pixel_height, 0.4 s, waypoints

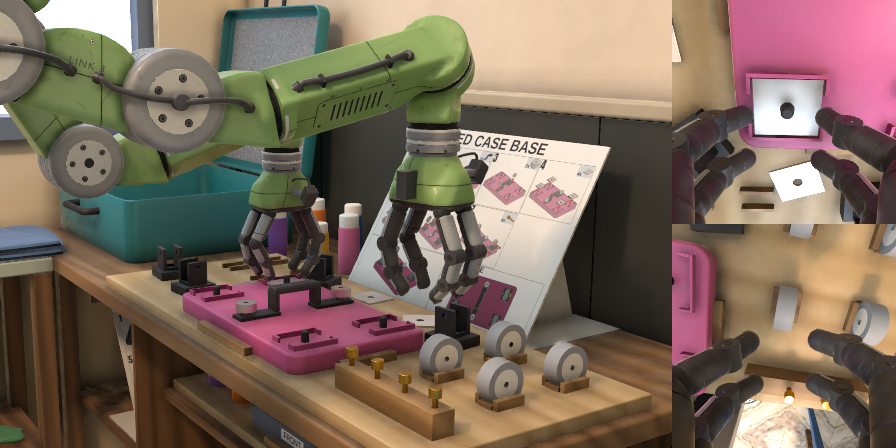R 107 270 1049, 0 100 0, 70 0 -71, 34, tips 18 -25 147, 18 25 147, -18 24 146, -18 -24 146. L -82 336 1412, -1 100 1, -85 0 -53, 44, tips 19 30 146, 18 -30 147, -18 -29 146, -18 30 147. Base. Camera 404, 0 19 98, 100 0 0

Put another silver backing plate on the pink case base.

R429283134500500500499t500500500i500500500m500500500r500500500 L259247090499475499500t500500500i500500500m500500500r500500500 B500500500
